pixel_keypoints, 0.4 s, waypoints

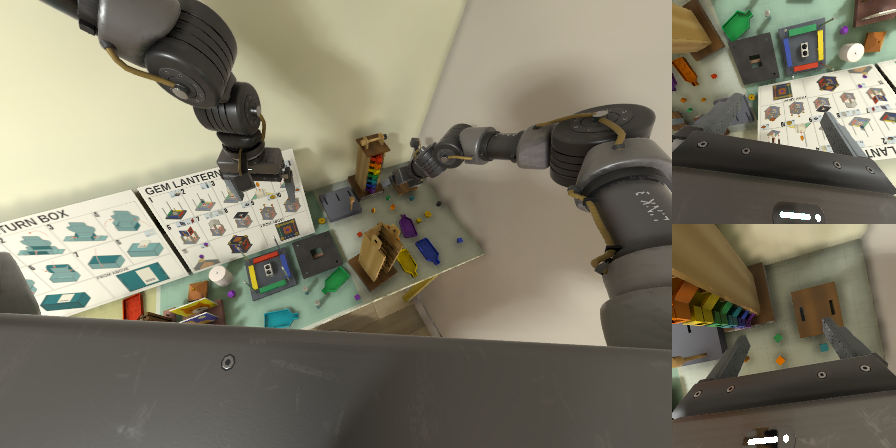R 229 -160 819, -18 7 98, 93 -31 19, 102. L -161 -64 514, 0 53 85, -100 -4 2, 110. Base. Camera 710, 0 -53 -85

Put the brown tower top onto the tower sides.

R585415594554435582582423580 L412395499 B500500500
